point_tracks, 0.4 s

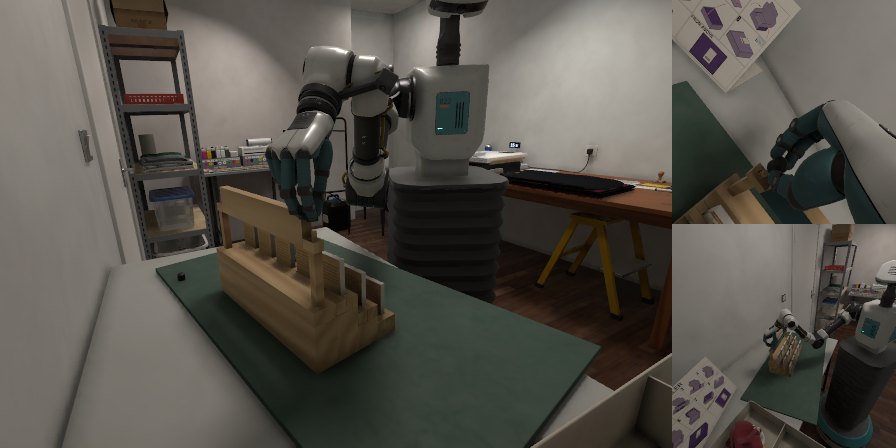R -34 -21 493, 6 97 22, -46 23 -86, 8, tips 15 36 124, 23 61 125, 5 58 125, -10 43 56, -22 42 51. Base. Camera 387, -4 -96 -29
0: (304.2, 119.6, 0.466)
1: (316.0, 206.1, 0.505)
2: (305.7, 209.9, 0.480)
3: (0.015, 0.036, 0.124)
4: (0.023, 0.061, 0.125)
5: (0.005, 0.058, 0.125)
6: (-0.010, 0.043, 0.056)
7: (-0.022, 0.042, 0.051)
base: (0.000, 0.000, 0.000)

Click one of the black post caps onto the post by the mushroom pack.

0: (306.1, 133.1, 0.472)
1: (316.2, 218.2, 0.507)
2: (309.1, 221.3, 0.490)
3: (0.018, 0.060, 0.113)
4: (0.021, 0.045, 0.119)
5: (0.006, 0.047, 0.119)
7: (-0.022, 0.041, 0.051)
